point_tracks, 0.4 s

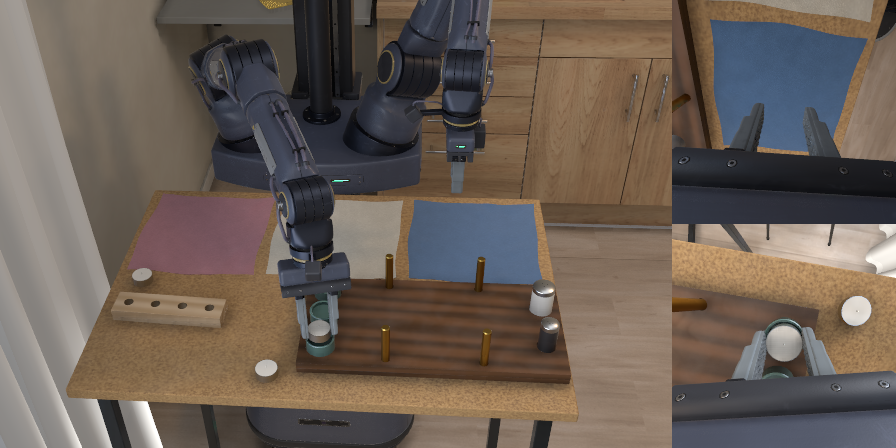R -28 170 1345, 8 92 37, -99 12 -11, 37. L 227 -85 1538, 3 79 61, 10 -61 79, 41. Base. Camera 1026, -3 -79 -61
0: (311.9, 260.3, 1.301)
1: (335.3, 324.3, 1.349)
2: (301.0, 329.1, 1.342)
10: (459.6, 122.4, 1.465)
11: (455.4, 168.9, 1.562)
12: (456.1, 187.2, 1.514)
base: (0.000, 0.000, 0.000)

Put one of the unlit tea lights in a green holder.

0: (312.0, 261.0, 1.302)
1: (334.5, 325.0, 1.350)
2: (302.1, 329.5, 1.344)
10: (459.6, 122.4, 1.465)
11: (455.4, 168.8, 1.563)
12: (456.0, 187.2, 1.514)
